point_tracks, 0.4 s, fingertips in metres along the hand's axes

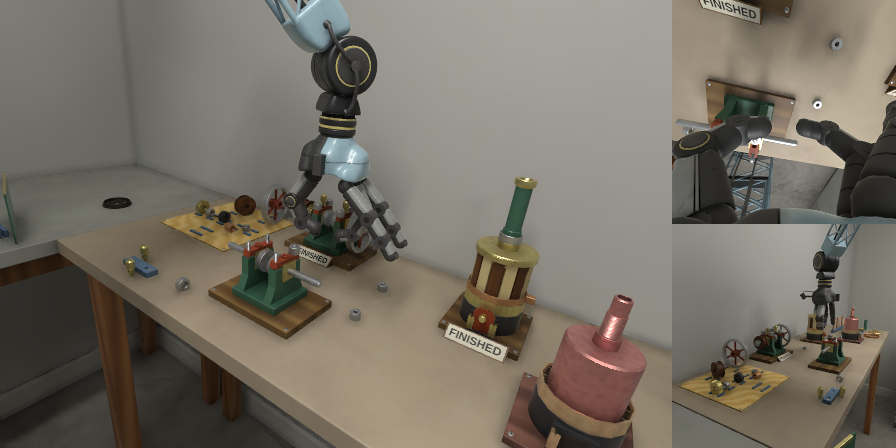R -15 21 669, -9 93 35, 91 22 -36, 28, tips 0 -27 158, 30 123 158, 0 25 160, -30 123 158. Base. Camera 1253, 9 -93 -36
0: (332.7, 168.0, 0.627)
1: (314.5, 231.7, 0.678)
2: (339.0, 238.1, 0.661)
3 thumb: (0.000, -0.027, 0.158)
4 index: (0.030, 0.123, 0.158)
5 middle: (0.000, 0.025, 0.160)
6 ring: (-0.030, 0.123, 0.158)
base: (0.000, 0.000, 0.000)

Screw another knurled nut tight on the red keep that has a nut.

0: (364.4, 183.8, 0.661)
1: (344.4, 247.0, 0.696)
2: (368.7, 245.4, 0.713)
4 index: (0.030, 0.124, 0.157)
5 middle: (0.000, 0.024, 0.160)
6 ring: (-0.030, 0.124, 0.157)
